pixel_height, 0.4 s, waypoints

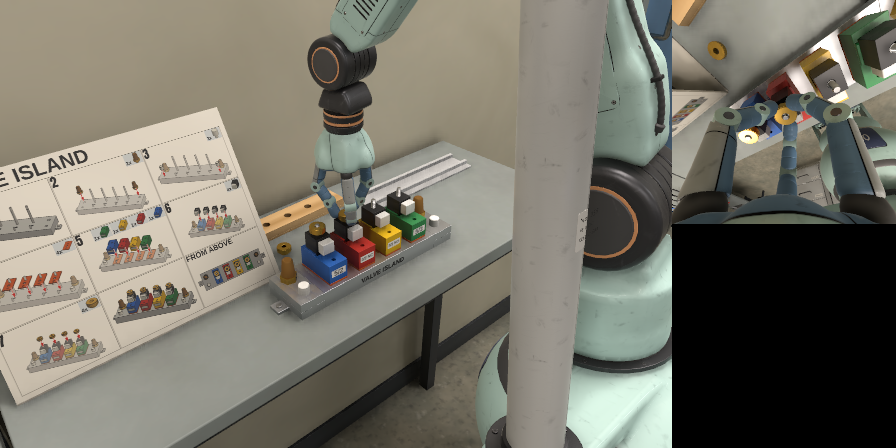R 1 474 777, 0 100 0, 90 0 -44, 20, tips 0 -17 146, 19 0 145, -10 16 145. Base. Camera 586, -2 54 84, 100 3 0

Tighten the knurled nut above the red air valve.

R345211113500501500517t500489500i506511501m489499501 B500500500
